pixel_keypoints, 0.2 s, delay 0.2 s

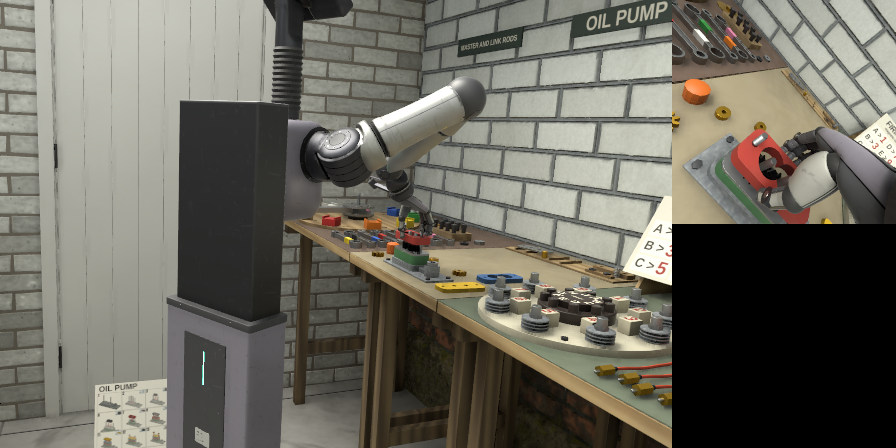R 203 27 1538, -8 97 21, 92 -1 40, 46, tips 12 10 105, 18 69 106, 3 69 105, -11 69 102. Base. Camera 1203, 6 -99 -16

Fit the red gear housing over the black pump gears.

R579460502566527504582526501t500527494i500485498m500490499r500497499 B500500500
